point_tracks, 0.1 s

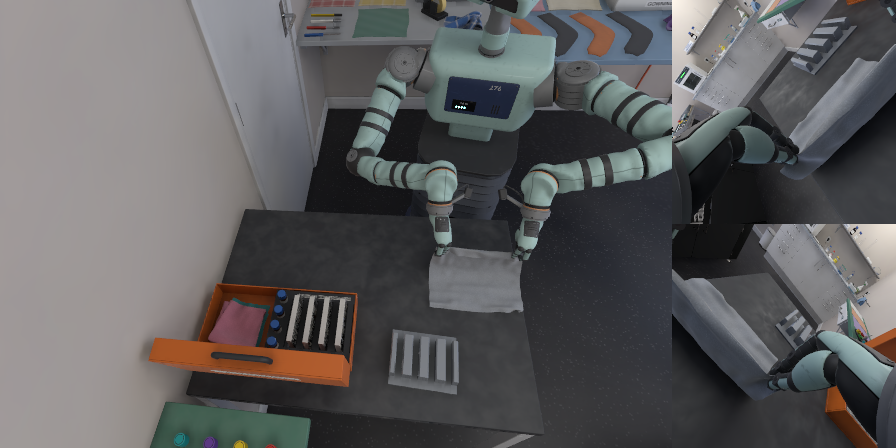R 282 71 1041, 8 59 80, -5 80 -59, 0, tips 13 33 106, 18 43 106, 3 42 106. L 475 81 1014, 8 59 80, 21 -80 56, 0, tips 11 -35 106, 19 -42 105, 2 -41 107. Base. Camera 1010, -8 -59 -80
0: (446.3, 222.7, 0.945)
1: (439.1, 246.0, 1.047)
2: (440.0, 252.3, 1.035)
3: (0.013, 0.033, 0.106)
4: (0.018, 0.043, 0.106)
5: (0.003, 0.042, 0.106)
10: (530.6, 227.2, 0.918)
11: (515.3, 250.4, 1.020)
12: (515.8, 256.9, 1.009)
13: (0.011, -0.035, 0.106)
14: (0.019, -0.042, 0.105)
15: (0.002, -0.041, 0.107)
base: (0.000, 0.000, 0.000)

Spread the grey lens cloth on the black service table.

0: (444.2, 222.2, 0.974)
1: (437.4, 244.7, 1.076)
2: (438.2, 250.8, 1.064)
3: (0.016, 0.059, 0.095)
4: (0.016, 0.028, 0.099)
5: (0.004, 0.034, 0.102)
10: (526.4, 226.7, 0.946)
11: (511.9, 249.3, 1.048)
12: (512.3, 255.5, 1.037)
13: (0.016, -0.062, 0.095)
14: (0.016, -0.026, 0.099)
15: (0.004, -0.030, 0.101)
